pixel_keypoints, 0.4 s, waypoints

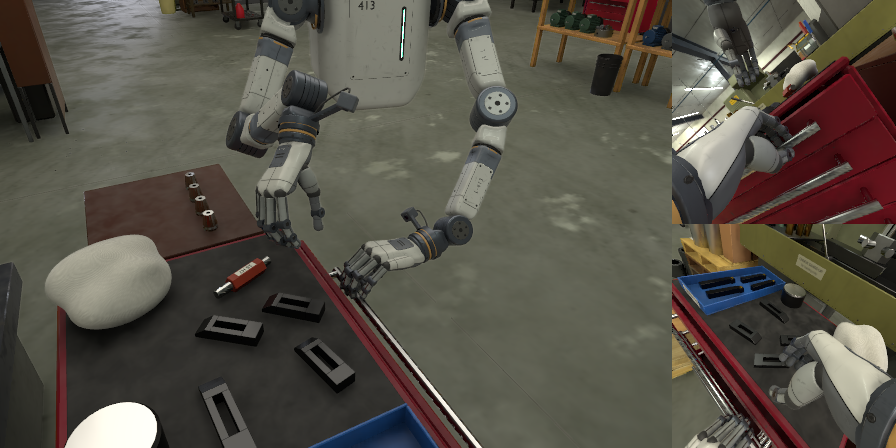R -48 11 743, 29 90 32, -63 44 -64, 42, tips 15 18 124, 21 75 125, 4 75 125, -13 76 122, -27 78 109. L 33 121 888, -59 80 15, 68 38 63, 9, tips 17 -40 124, 24 -63 125, 4 -64 125, -11 -65 121, -27 -60 109. Camera 626, -2 -84 -54

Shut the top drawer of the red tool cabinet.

R443402500480498498456522502t500500500i500500500r500500500l500500500 L549522497514600494507595500t506463479i496527487m500514494r500506498l500500500
